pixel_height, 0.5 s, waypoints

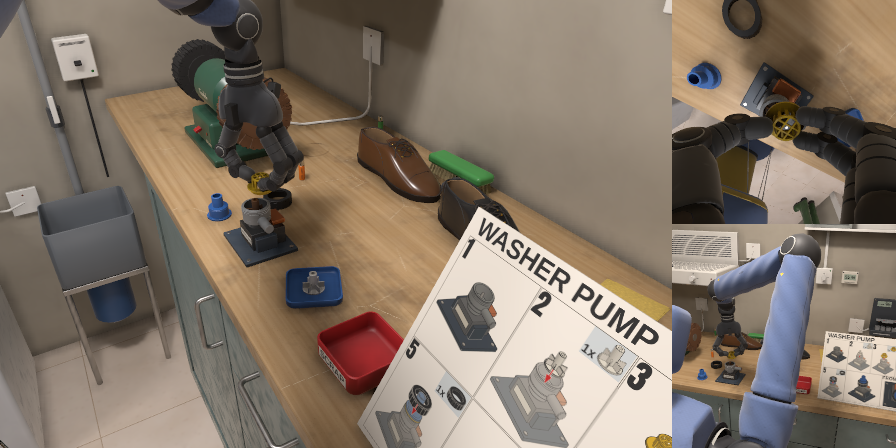R -140 434 828, 4 100 -2, 86 -4 -51, 22, tips 0 -23 158, 15 22 160, -15 21 160. Base. Camera 559, -1 53 85, 100 2 0

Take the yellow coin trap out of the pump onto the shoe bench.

R323183117500515500486t500505498i500496499m500496498 B500501500
